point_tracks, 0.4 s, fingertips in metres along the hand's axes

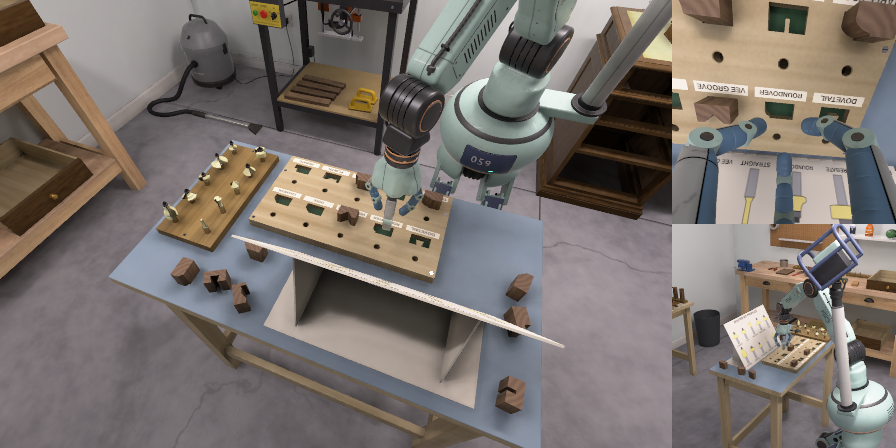R 114 -24 697, 0 62 79, 70 56 -44, 43, tips 0 -30 146, 25 15 146, -25 15 146. Base. Camera 612, -1 -61 -79
0: (397.2, 169.5, 0.603)
1: (377.5, 203.8, 0.711)
2: (400.4, 220.0, 0.683)
3 thumb: (0.000, -0.030, 0.146)
4 index: (0.025, 0.015, 0.146)
5 middle: (-0.025, 0.015, 0.146)
base: (0.000, 0.000, 0.000)

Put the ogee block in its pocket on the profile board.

0: (455.0, 191.4, 0.579)
1: (432.1, 220.3, 0.693)
2: (445.3, 244.3, 0.655)
4 index: (0.026, 0.015, 0.146)
